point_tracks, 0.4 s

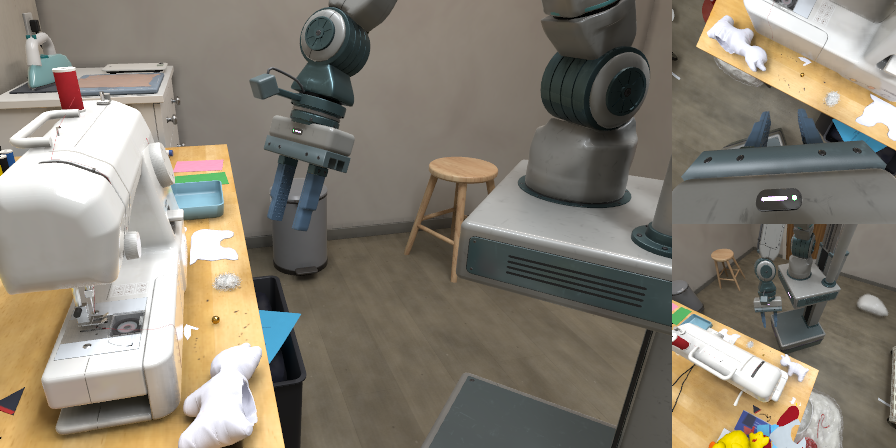R -61 -10 665, -27 96 11, -72 -28 64, 39. Camera 405, 0 -91 -41
0: (312.5, 124.3, 0.652)
1: (303.4, 221.3, 0.646)
2: (273.3, 209.1, 0.684)

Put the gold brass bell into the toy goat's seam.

0: (297.1, 155.5, 0.642)
1: (268.9, 249.6, 0.646)
2: (253.1, 231.7, 0.687)
